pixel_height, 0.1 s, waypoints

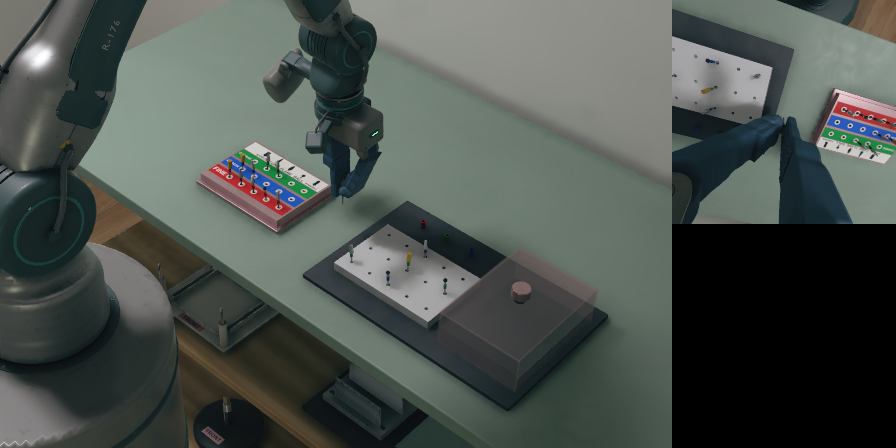R 20 979 1246, 5 100 4, -73 0 69, 5. Camera 1081, 1 64 77, 100 -1 0

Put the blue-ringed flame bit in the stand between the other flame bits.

R313169101501500500495
